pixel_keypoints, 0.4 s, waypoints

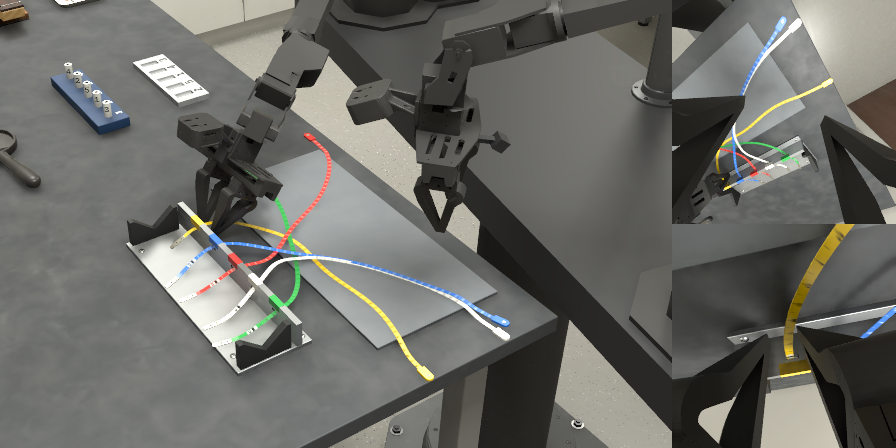R -172 1 1417, -46 87 18, 63 46 -62, 24. L 122 -20 1186, -2 81 59, -26 56 -78, 65. Camera 859, 1 -81 -59

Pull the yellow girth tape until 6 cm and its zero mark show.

R427379499382487496389498506 L615335500
